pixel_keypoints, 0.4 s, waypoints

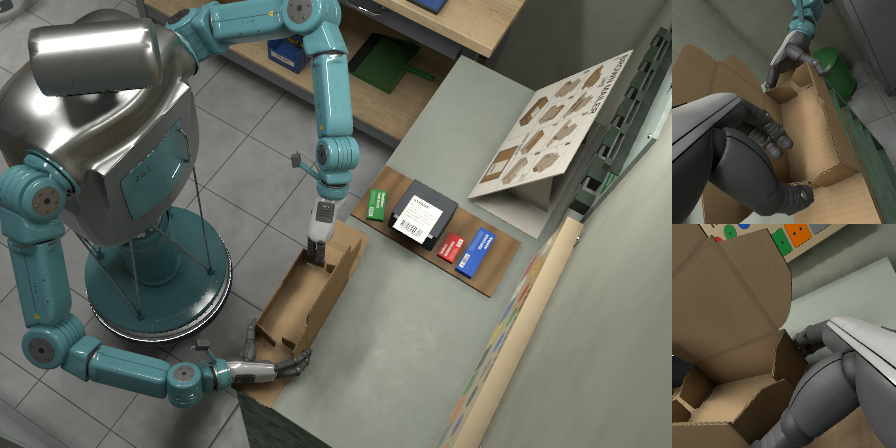R -116 242 1375, 45 -59 67, 87 47 -17, 96, tips 16 -18 120, 22 113 120, 5 112 122. L -36 40 1387, -3 44 90, 18 -88 44, 44, tips 15 -17 124, 21 -76 125, 4 -76 125. Base. Camera 2209, 8 -47 -88

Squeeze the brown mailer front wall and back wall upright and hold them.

R407729502420648501462689500t498512503i498489504m499491502 L483488500485505501480548499t500500500i500500500m500500500
